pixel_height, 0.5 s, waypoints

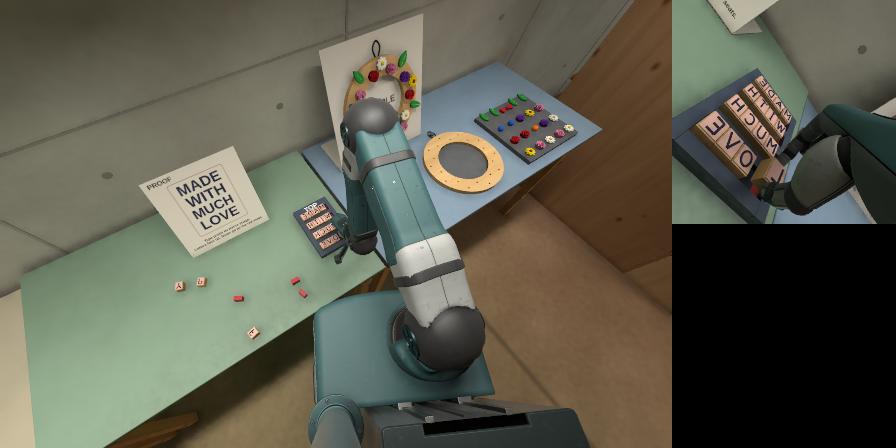R 24 884 462, 12 97 21, -53 -12 84, 13, tips 15 26 124, 15 64 125, 7 44 63. Base. Camera 945, 0 87 49, 100 0 0

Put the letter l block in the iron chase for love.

R341232049500500500487t501512497i502489496m500500500 B500500500
